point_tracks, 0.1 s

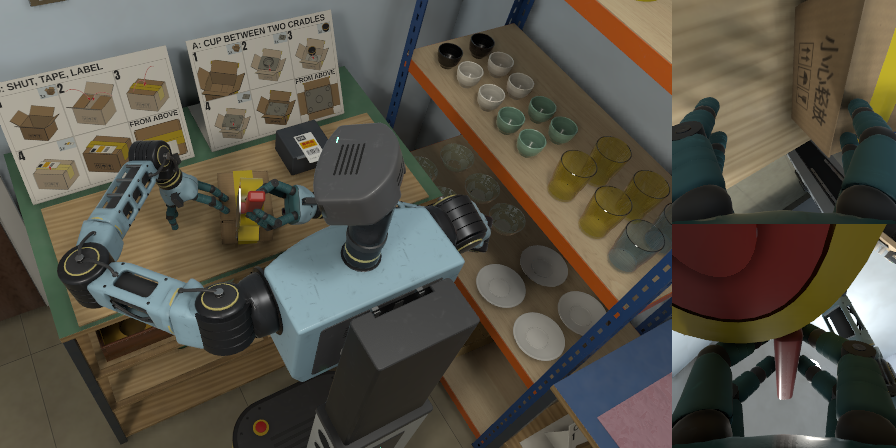R -168 -40 1262, -86 1 -51, 9 99 -13, 15, tips 19 -14 130, 19 17 131, -19 17 131, -19 -14 130. L -327 -30 1451, 28 51 81, 95 -29 -14, 112, tips 18 66 131, 19 -66 131, -19 -66 131, -19 66 131. Base. Camera 1278, 12 -58 -80
0: (305.3, 204.2, 1.323)
1: (253.7, 195.6, 1.264)
2: (254.9, 212.1, 1.260)
3: (0.019, -0.014, 0.130)
4: (0.019, 0.017, 0.131)
5: (-0.019, 0.017, 0.131)
6: (-0.019, -0.014, 0.130)
10: (173.3, 182.2, 1.353)
11: (223.5, 202.5, 1.441)
12: (173.2, 218.5, 1.461)
13: (0.018, 0.066, 0.131)
14: (0.019, -0.066, 0.131)
15: (-0.019, -0.066, 0.131)
16: (-0.019, 0.066, 0.131)
base: (0.000, 0.000, 0.000)

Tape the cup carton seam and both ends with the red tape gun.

0: (305.6, 184.6, 1.310)
1: (253.5, 174.4, 1.254)
2: (254.2, 183.2, 1.247)
3: (0.019, 0.009, 0.119)
4: (0.019, -0.027, 0.098)
5: (-0.019, -0.026, 0.097)
6: (-0.019, 0.023, 0.107)
10: (174.5, 183.5, 1.357)
11: (221.5, 205.2, 1.447)
12: (174.9, 219.2, 1.462)
13: (0.018, 0.060, 0.133)
15: (-0.019, -0.067, 0.131)
16: (-0.019, 0.057, 0.135)
